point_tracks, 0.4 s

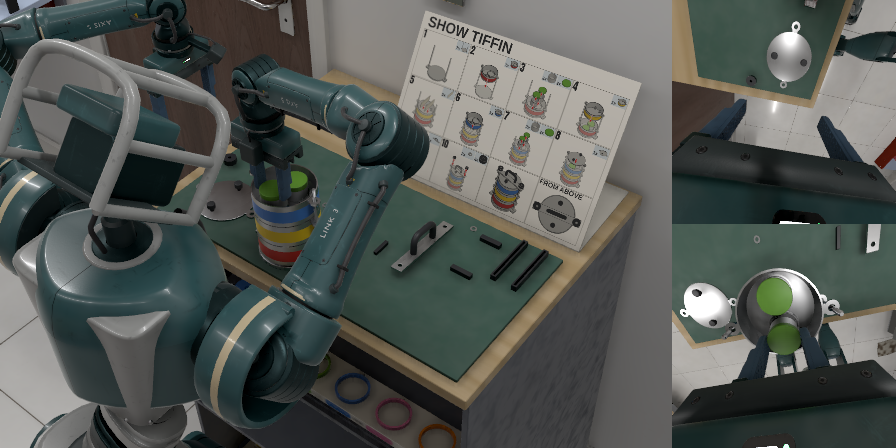R -104 -62 1566, 6 73 68, 78 39 -49, 43. L -262 -205 1687, 6 73 68, -65 54 -53, 100. Base. Camera 1177, -6 -73 -68
0: (263.2, 126.1, 1.484)
1: (257.2, 178.2, 1.581)
2: (286.0, 192.3, 1.550)
10: (174.5, 47.8, 1.606)
11: (160.7, 122.9, 1.656)
12: (210.5, 90.1, 1.719)
base: (0.000, 0.000, 0.000)

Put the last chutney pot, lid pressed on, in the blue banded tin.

0: (264.8, 135.5, 1.497)
1: (261.2, 187.8, 1.590)
2: (284.8, 199.5, 1.565)
10: (174.6, 47.9, 1.606)
11: (160.7, 122.9, 1.656)
12: (210.6, 90.2, 1.720)
